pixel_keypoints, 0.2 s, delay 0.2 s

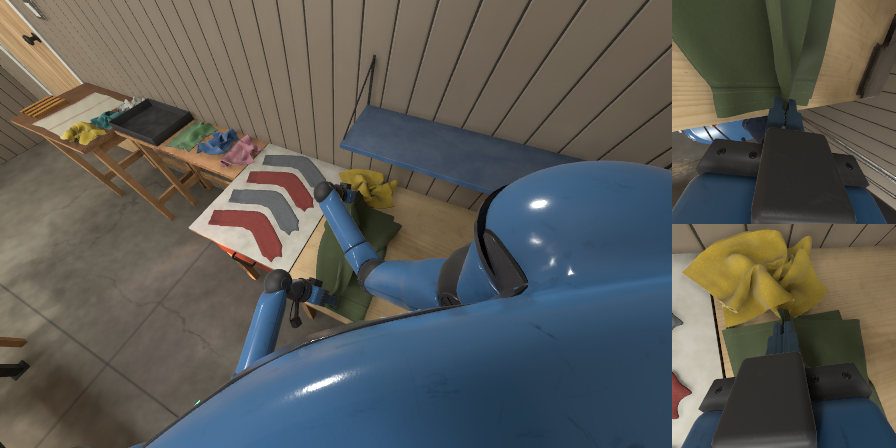R 80 -113 931, 52 -4 85, 83 25 -50, 3. L -14 256 750, 64 43 64, 71 1 -71, 7. Base. Head -25 58. Camera 836, 0 -53 -85

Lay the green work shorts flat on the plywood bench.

R496458548509461543515464534 L464598538495613519488609530 B500500500
